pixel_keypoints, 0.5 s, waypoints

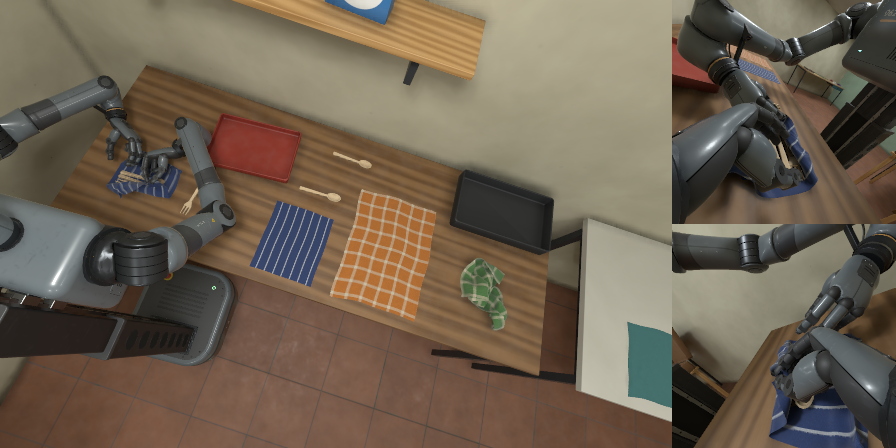R -634 -152 1145, -31 95 6, -95 -31 1, 0, tips 17 41 122, 24 54 123, 6 52 123, -14 43 56. L -736 -221 1140, -31 94 12, -95 -31 -1, 50, tips 17 -14 123, 27 -80 125, 6 -80 124, -13 -40 67. Base. Camera 1146, 11 -33 -94

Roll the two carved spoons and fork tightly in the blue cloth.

Rt501509497i500495498m500497498r500500500 L291343483274389493296400493t500500500i500499500m500500500r500500500 B500500500
